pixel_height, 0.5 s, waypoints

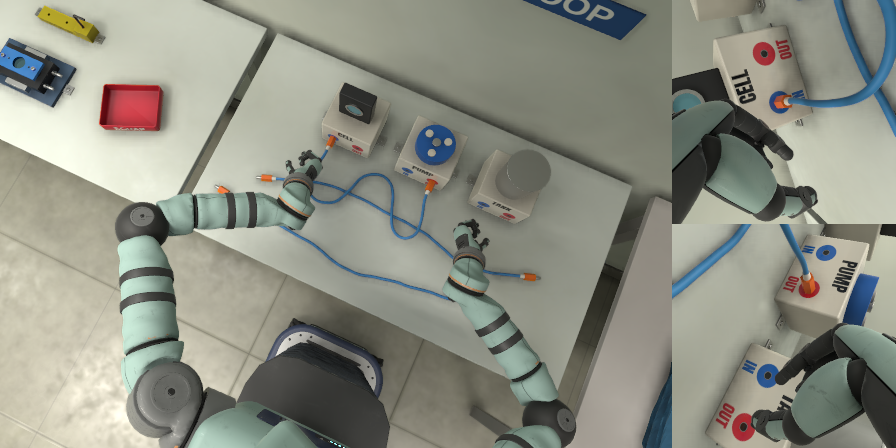R 334 1126 189, 72 64 28, -46 14 88, 17, tips 13 19 104, 13 60 105, 6 37 62. L -88 1124 366, -49 64 59, -83 -13 -54, 18, tips 13 -18 104, 13 -60 106, 6 -36 62. Base. Camera 1214, 0 98 18, 100 0 0

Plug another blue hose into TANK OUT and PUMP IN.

R511258073500546499501t500500500i500500500m500500500 L281166075499432500501t500501500i500499500m500500500 B500500500
